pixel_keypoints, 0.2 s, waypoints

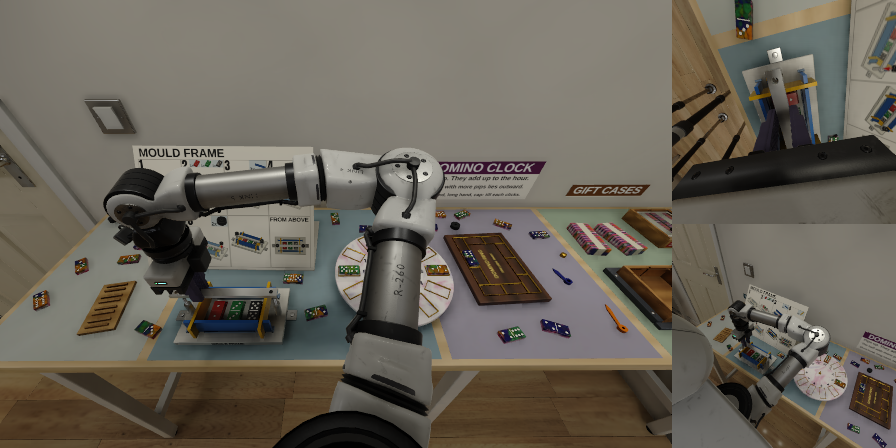R -265 128 514, -1 73 69, -1 -69 73, 17. Base. Head 6 41. Camera 1386, 0 -75 -66

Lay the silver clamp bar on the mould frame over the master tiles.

R340540511363607521367593497 B500500500
